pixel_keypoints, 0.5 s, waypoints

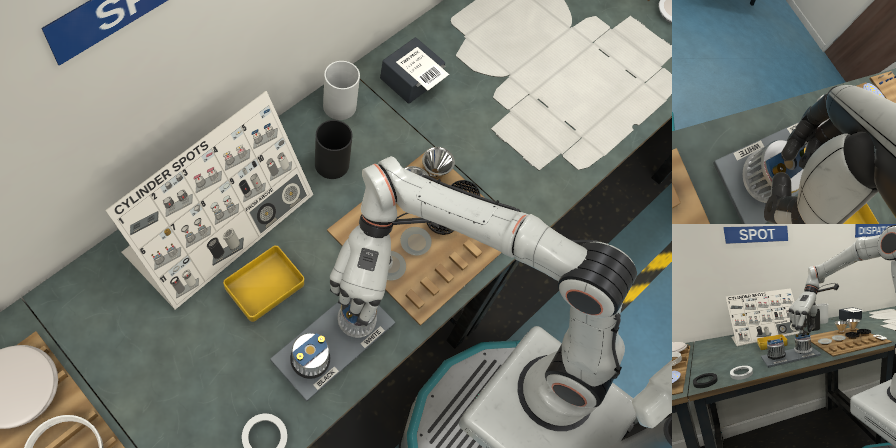R 65 157 1577, -6 44 90, -26 86 -43, 7, tips 24 46 154, 25 88 156, 9 62 105, -14 57 94, -31 55 84. Base. Camera 1566, 4 -45 -89

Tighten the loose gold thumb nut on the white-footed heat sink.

R535579503530604501529618503t500502500i500497500m500500500r500500500l500500500
